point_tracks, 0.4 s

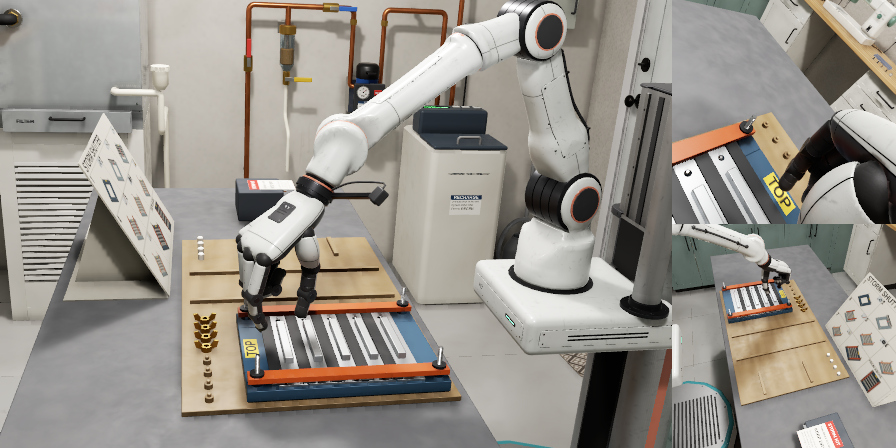R -90 144 1246, -3 94 34, -78 19 -60, 35, tips 22 26 177, 22 103 178, 9 62 105, -14 57 93, -30 56 84. Base. Camera 645, 5 -94 -34
0: (279.7, 243.3, 1.205)
1: (293.2, 308.4, 1.262)
2: (265.0, 317.2, 1.229)
3: (0.022, 0.026, 0.177)
4: (0.022, 0.103, 0.178)
5: (0.009, 0.062, 0.105)
6: (-0.014, 0.057, 0.093)
7: (-0.030, 0.056, 0.084)
base: (0.000, 0.000, 0.000)

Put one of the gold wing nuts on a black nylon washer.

0: (223.3, 236.6, 1.233)
1: (237.8, 303.4, 1.281)
2: (207.7, 305.9, 1.266)
3: (0.022, 0.029, 0.177)
4: (0.021, 0.102, 0.178)
6: (-0.014, 0.057, 0.094)
7: (-0.029, 0.055, 0.085)
